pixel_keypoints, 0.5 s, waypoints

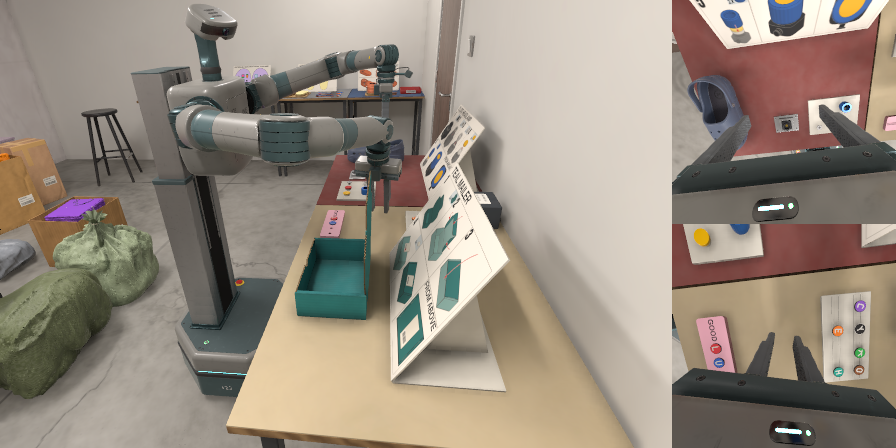R 137 -52 1155, 9 79 60, 93 15 -34, 34. L 194 -388 1456, 3 89 46, -10 46 -88, 128. Base. Camera 1367, -4 -89 -46

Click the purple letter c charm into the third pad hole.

R584422514583463525597470510 L548307500
